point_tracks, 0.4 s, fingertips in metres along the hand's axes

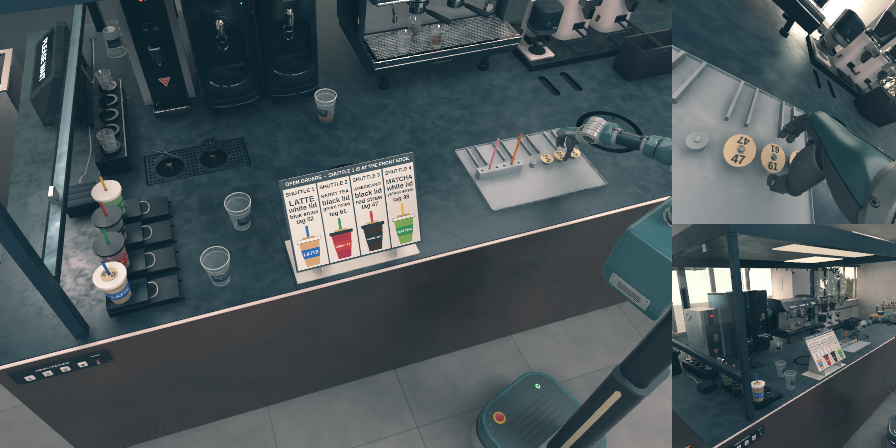R 861 -278 2038, 0 62 78, 0 -78 62, 59, tips 15 10 124, 24 84 126, 7 84 126, -10 40 66, -21 39 59. Base. Camera 1438, 0 -64 -77
0: (573.1, 125.5, 1.944)
1: (564.8, 157.1, 2.014)
2: (559.4, 142.5, 2.063)
3 thumb: (0.015, 0.010, 0.124)
4 index: (0.024, 0.084, 0.126)
5 middle: (0.007, 0.084, 0.126)
6 ring: (-0.010, 0.040, 0.066)
7 little: (-0.021, 0.039, 0.059)
base: (0.000, 0.000, 0.000)

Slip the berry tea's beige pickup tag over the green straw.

0: (571.4, 129.2, 1.959)
1: (563.0, 160.4, 2.028)
2: (557.6, 146.0, 2.077)
6 ring: (-0.010, 0.040, 0.065)
